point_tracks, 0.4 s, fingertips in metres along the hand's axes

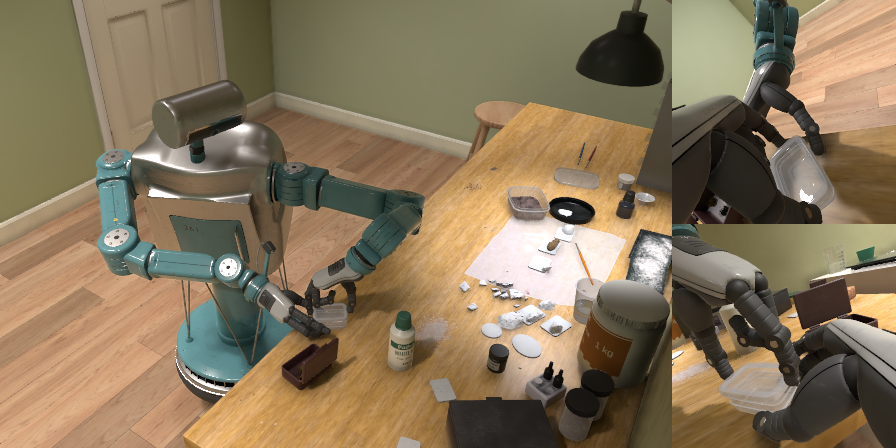R -35 203 1295, 88 35 32, 17 41 -90, 57, tips 17 19 125, 22 105 124, 3 78 126. L -13 182 1282, -1 84 55, 100 -3 7, 47, tips 15 -4 124, 15 -89 125, 6 -44 69. Camera 901, 1 -83 -55
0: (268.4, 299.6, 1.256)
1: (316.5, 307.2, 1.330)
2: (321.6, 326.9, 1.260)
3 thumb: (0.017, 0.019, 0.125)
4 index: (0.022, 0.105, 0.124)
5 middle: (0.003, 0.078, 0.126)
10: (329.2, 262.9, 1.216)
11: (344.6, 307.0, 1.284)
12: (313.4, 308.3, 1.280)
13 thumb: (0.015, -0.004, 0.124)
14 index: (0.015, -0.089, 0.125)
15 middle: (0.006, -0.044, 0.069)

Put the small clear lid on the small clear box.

0: (268.5, 300.4, 1.257)
1: (316.6, 308.3, 1.329)
2: (321.5, 327.6, 1.262)
3 thumb: (0.016, 0.020, 0.125)
4 index: (0.022, 0.107, 0.123)
10: (329.4, 265.8, 1.219)
11: (341.4, 310.4, 1.285)
12: (317.1, 311.1, 1.282)
13 thumb: (0.016, -0.010, 0.124)
14 index: (0.015, -0.084, 0.125)
15 middle: (0.006, -0.044, 0.070)
